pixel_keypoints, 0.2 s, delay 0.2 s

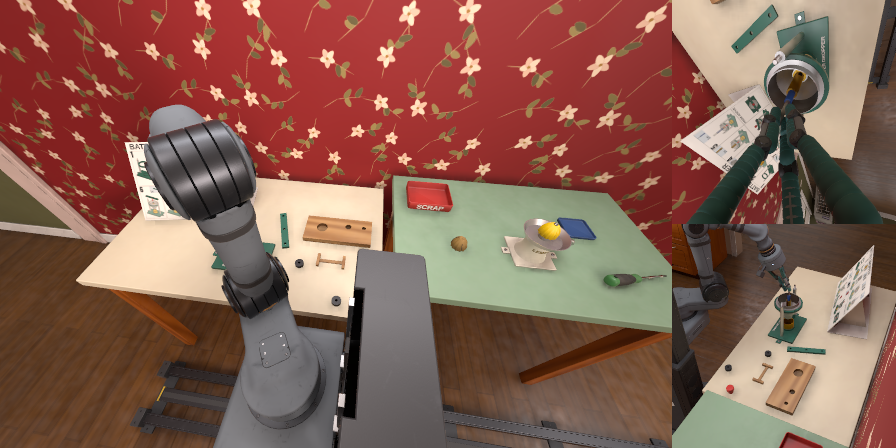R -324 -42 724, -16 35 92, 34 90 -28, 10. Base. Camera 755, 0 -67 -74

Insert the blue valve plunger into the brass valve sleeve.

R378457523389479518390489521
